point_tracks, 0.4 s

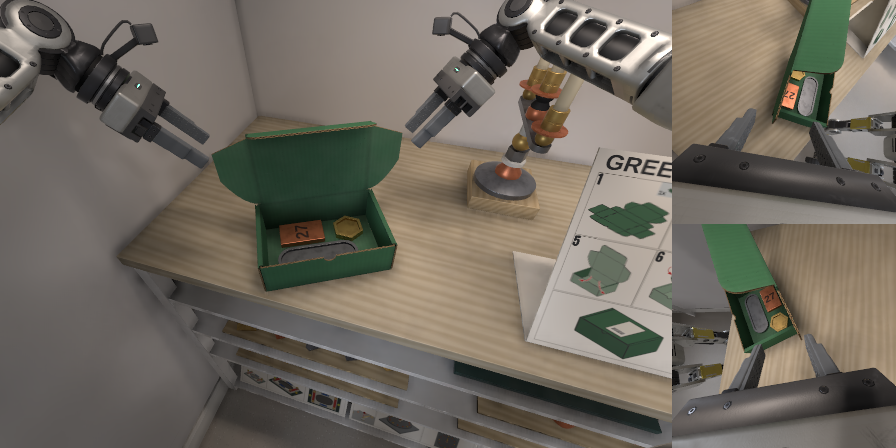R 141 -162 538, -61 61 51, 2 -63 78, 56. L -218 -124 491, 64 45 63, 29 62 -73, 75. Base. Head -12 46. Camera 483, 0 -70 -72
0: (472.9, 71.5, 0.478)
1: (420.1, 139.5, 0.509)
2: (411.8, 122.4, 0.568)
10: (117.0, 91.7, 0.415)
11: (197.3, 159.3, 0.456)
12: (199.2, 133.4, 0.526)
base: (0.000, 0.000, 0.000)
head: (-0.210, 0.801)

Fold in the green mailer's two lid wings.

0: (462.8, 64.1, 0.494)
1: (416.1, 132.8, 0.522)
2: (400.6, 113.0, 0.575)
10: (124.9, 90.5, 0.423)
11: (200.9, 158.8, 0.468)
12: (206.1, 130.2, 0.530)
head: (-0.212, 0.801)
